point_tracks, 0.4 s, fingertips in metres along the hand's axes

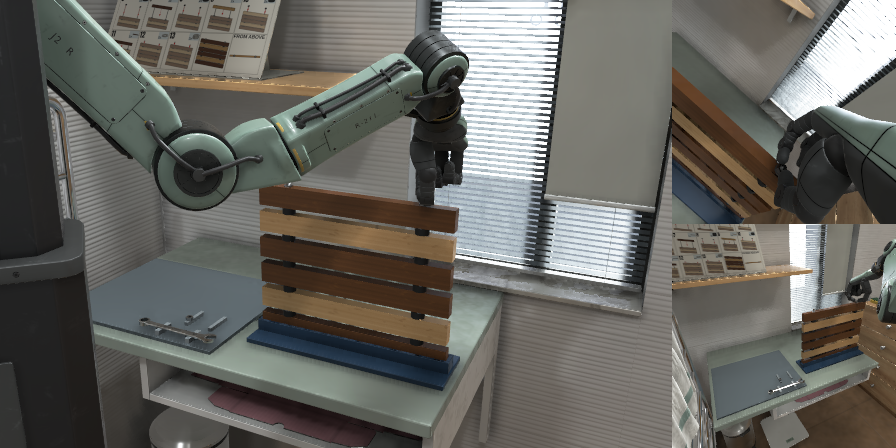R 148 -33 1061, -1 95 32, 29 -30 91, 0, tips 17 41 130, 30 64 132, 8 54 86, -13 49 76. Base. Camera 1342, 1 -95 -31
0: (430.3, 128.7, 1.023)
1: (425.3, 204.1, 1.052)
2: (427.3, 200.7, 1.071)
3 thumb: (0.017, 0.041, 0.130)
4 index: (0.030, 0.064, 0.132)
5 middle: (0.008, 0.054, 0.086)
6 ring: (-0.013, 0.049, 0.076)
base: (0.000, 0.000, 0.000)

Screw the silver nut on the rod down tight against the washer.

0: (429.9, 129.0, 1.024)
1: (424.9, 204.4, 1.053)
2: (426.9, 201.0, 1.071)
3 thumb: (0.025, 0.044, 0.128)
4 index: (0.026, 0.061, 0.129)
